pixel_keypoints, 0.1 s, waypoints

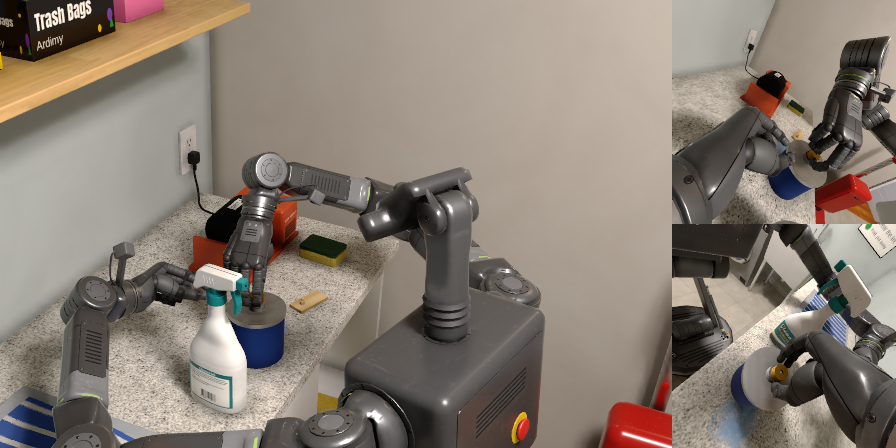R -145 127 1463, -5 88 48, -19 46 -87, 32, tips 14 23 124, 24 70 126, 6 70 126, -9 41 64, -21 39 58. L -236 118 1435, 89 27 37, 21 48 -85, 3, tips 15 -34 125, 16 -60 125, 6 -44 75, -10 -40 66, -21 -39 59. Base. Camera 1831, 5 -88 -48

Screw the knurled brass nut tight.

R420518500417591501423616499t500499500i500500500m500501499r500500501l500500501 L302572499368602500367592500t500500500i499500500m501500499r500500500l500500500 B500500500
